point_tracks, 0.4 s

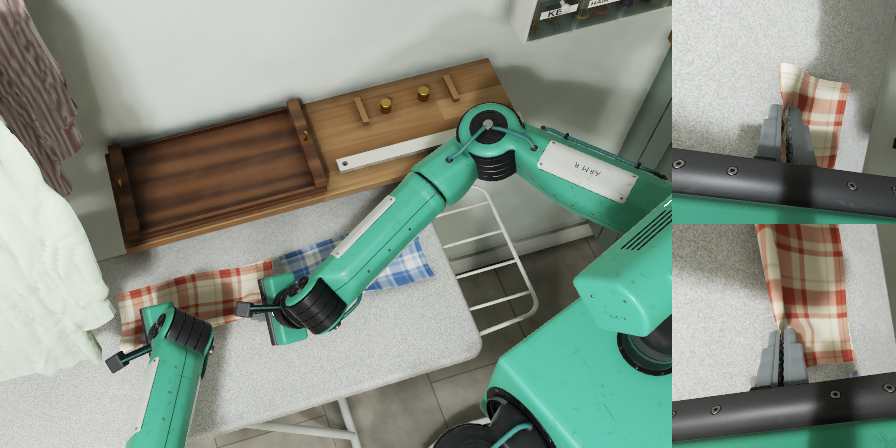R -135 152 1513, -50 14 85, -22 -97 3, 2. L -317 197 1490, -43 14 89, -22 -97 5, 6. Base. Camera 2311, 0 -49 -87
0: (288.5, 306.9, 1.410)
1: (258.0, 317.5, 1.512)
2: (255.2, 304.9, 1.513)
10: (166.4, 337.6, 1.383)
11: (146.6, 331.9, 1.491)
12: (149.8, 346.9, 1.489)
base: (0.000, 0.000, 0.000)

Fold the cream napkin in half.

0: (291.7, 320.2, 1.415)
1: (262.6, 337.0, 1.516)
2: (256.9, 311.0, 1.518)
10: (169.3, 350.9, 1.388)
11: (148.7, 339.5, 1.496)
12: (154.3, 365.2, 1.494)
